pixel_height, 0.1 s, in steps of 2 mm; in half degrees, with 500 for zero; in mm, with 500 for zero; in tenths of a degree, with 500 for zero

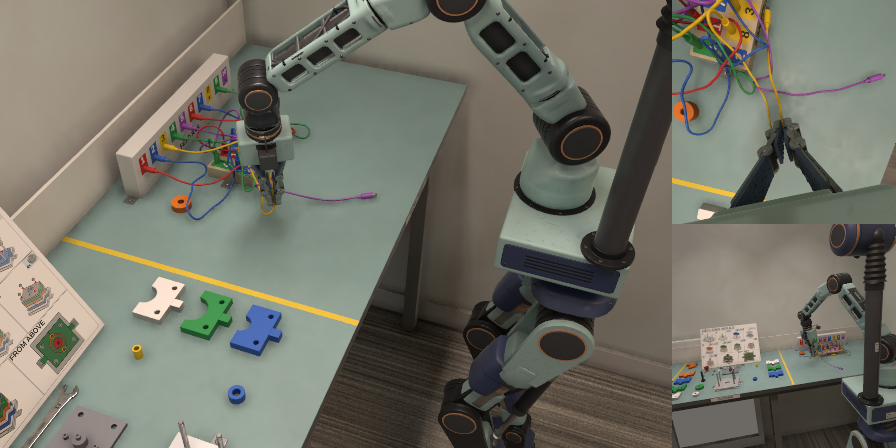R -127 929 1093, 2 98 18, 99 -5 15, 3. Base. Camera 1928, 0 68 74, 100 0 0

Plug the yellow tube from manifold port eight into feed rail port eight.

R266195510508521504497 B500500500
